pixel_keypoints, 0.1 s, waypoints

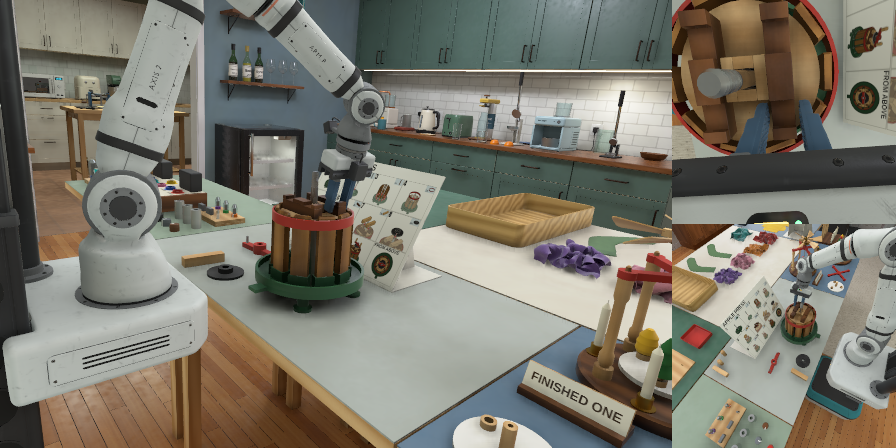R 1 -41 988, -24 86 44, 75 -12 64, 29. Base. Camera 428, 7 -96 -26

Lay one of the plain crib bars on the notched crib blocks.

R513389499491468499508465499 B500500500
